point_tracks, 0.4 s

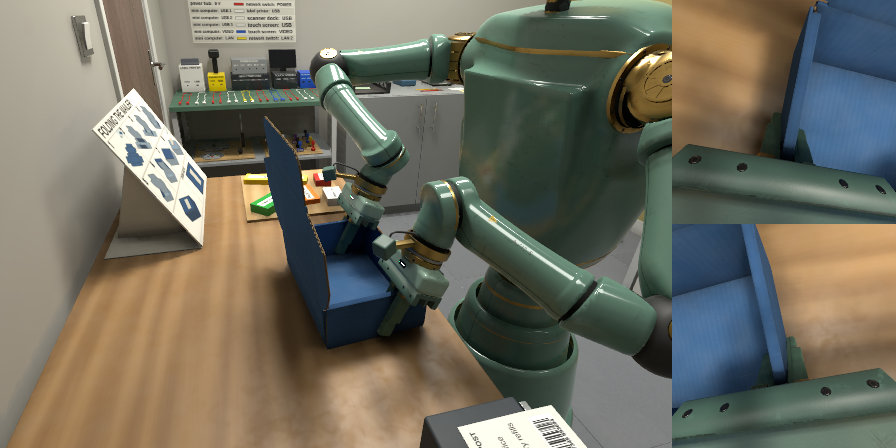R 7 45 850, -42 86 30, -33 -45 83, 9. L 74 155 641, -40 86 30, -32 -45 83, 9. Base. Camera 1258, 1 -88 -47
0: (364.0, 193.7, 0.815)
1: (340.9, 248.3, 0.838)
2: (336.2, 241.3, 0.863)
10: (418.4, 258.3, 0.605)
11: (378.7, 316.7, 0.654)
12: (386.6, 328.9, 0.629)
base: (0.000, 0.000, 0.000)

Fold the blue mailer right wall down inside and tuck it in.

0: (381.7, 189.6, 0.804)
1: (356.0, 242.9, 0.835)
2: (353.2, 237.8, 0.853)
10: (427.2, 254.9, 0.589)
11: (385.5, 313.5, 0.641)
12: (390.9, 324.0, 0.620)
